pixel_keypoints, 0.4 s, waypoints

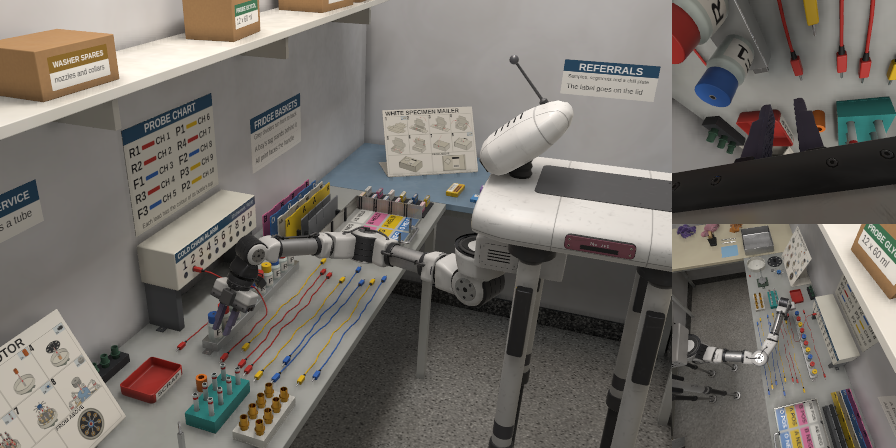R -298 271 1743, -37 92 17, 86 40 -32, 23. Base. Camera 1934, 0 -90 -43

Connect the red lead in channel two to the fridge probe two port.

R406630517383684517396696514 B500500500
